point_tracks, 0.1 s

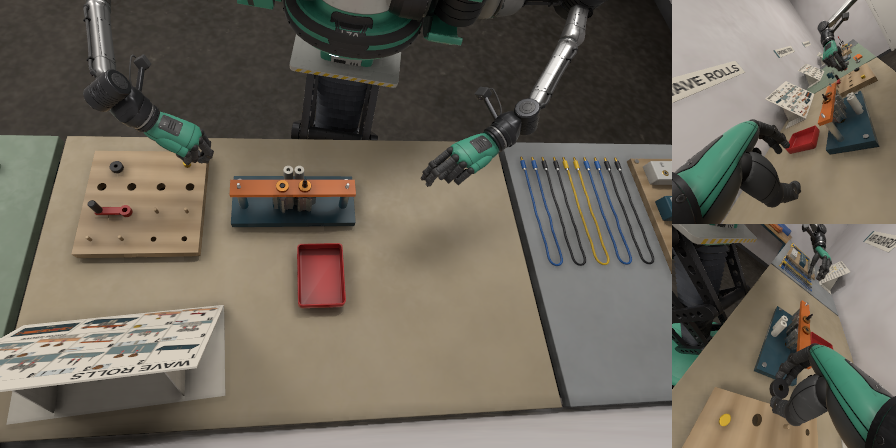R -322 -158 889, -9 39 92, 99 17 3, 23, tips 16 26 124, 24 64 125, 6 63 125, -10 43 56, -22 42 51. L 228 -107 890, -50 57 65, 69 -19 70, 50, tips 15 -14 124, 24 -79 126, 6 -79 126, -10 -41 66, -22 -39 59. Base. Camera 924, 9 -40 -91
0: (178.6, 119.9, 0.779)
1: (183.8, 151.7, 0.888)
2: (202.4, 154.9, 0.889)
3: (0.016, 0.026, 0.124)
4: (0.024, 0.064, 0.125)
5: (0.006, 0.063, 0.125)
6: (-0.010, 0.043, 0.056)
7: (-0.022, 0.042, 0.051)
10: (473.6, 138.3, 0.813)
11: (442.6, 174.3, 0.915)
12: (427.0, 177.6, 0.866)
13: (0.015, -0.014, 0.124)
14: (0.024, -0.079, 0.126)
15: (0.006, -0.079, 0.126)
16: (-0.010, -0.041, 0.066)
17: (-0.022, -0.039, 0.059)
base: (0.000, 0.000, 0.000)

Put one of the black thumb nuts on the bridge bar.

0: (204.0, 120.5, 0.769)
1: (209.8, 153.6, 0.878)
2: (222.2, 155.0, 0.879)
3: (0.016, 0.039, 0.121)
4: (0.023, 0.058, 0.123)
5: (0.006, 0.056, 0.122)
6: (-0.010, 0.042, 0.056)
7: (-0.021, 0.042, 0.051)
10: (473.6, 138.3, 0.813)
11: (442.7, 174.3, 0.915)
12: (427.1, 177.7, 0.866)
14: (0.024, -0.080, 0.126)
17: (-0.021, -0.039, 0.059)
